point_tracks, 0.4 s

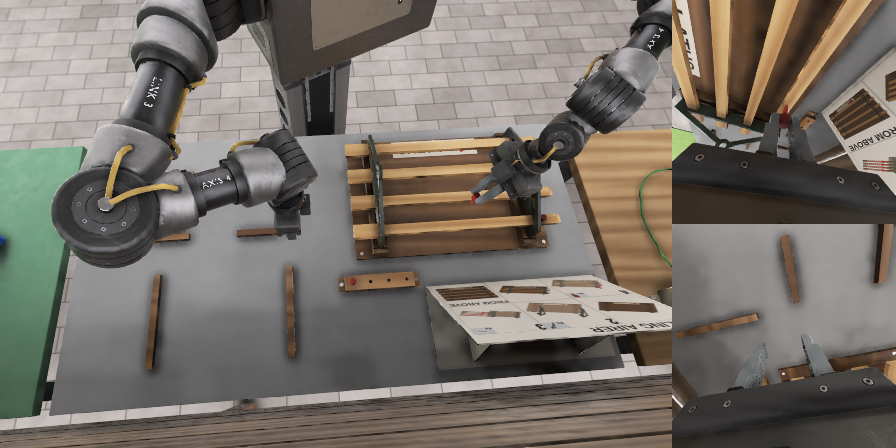R -97 -2 825, -3 36 93, -7 -93 36, 48. L 318 -66 830, -42 44 79, 27 90 -35, 14. Base. Camera 920, 2 -36 -93
0: (285.3, 199.5, 0.714)
1: (291.2, 236.9, 0.813)
2: (290.2, 208.0, 0.838)
10: (523.5, 162.8, 0.735)
11: (482.0, 200.1, 0.824)
12: (475.8, 186.7, 0.836)
base: (0.000, 0.000, 0.000)

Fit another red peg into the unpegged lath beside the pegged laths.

0: (285.0, 199.5, 0.714)
1: (290.9, 237.0, 0.813)
2: (289.9, 208.1, 0.838)
10: (577.6, 125.5, 0.731)
11: (526.9, 161.8, 0.826)
12: (523.8, 154.0, 0.833)
